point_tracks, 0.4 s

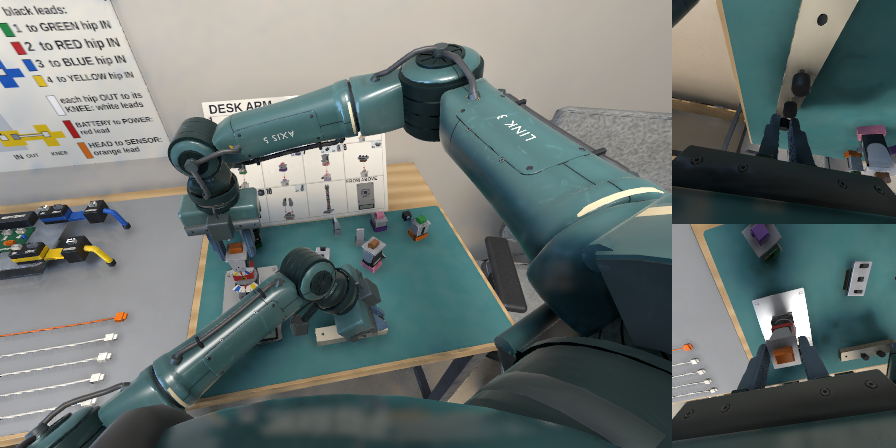R -175 47 549, 0 69 72, 98 -13 12, 39. L 78 174 567, 56 51 65, -17 -70 69, 13. Base. Head -30 45. Camera 562, 0 -71 -71
0: (217.3, 198.8, 0.462)
1: (218.7, 252.0, 0.545)
2: (253.0, 247.4, 0.552)
10: (341.7, 294.9, 0.489)
11: (375.4, 310.2, 0.578)
12: (380.2, 326.5, 0.556)
base: (0.000, 0.000, 0.000)
head: (-0.523, 0.786)

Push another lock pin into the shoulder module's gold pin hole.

0: (216.8, 197.6, 0.461)
1: (215.2, 251.6, 0.543)
2: (255.7, 246.2, 0.551)
10: (341.8, 293.8, 0.488)
11: (376.3, 312.2, 0.573)
12: (379.3, 322.2, 0.559)
head: (-0.520, 0.786)
